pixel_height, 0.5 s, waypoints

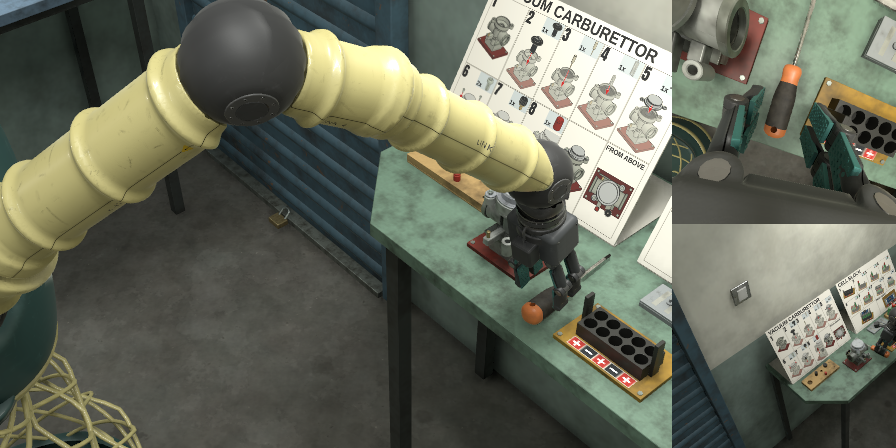R 252 984 1004, 16 97 17, 69 1 -73, 54. Camera 1051, -3 65 76, 100 5 0

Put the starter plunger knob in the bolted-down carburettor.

R545285055500500499494
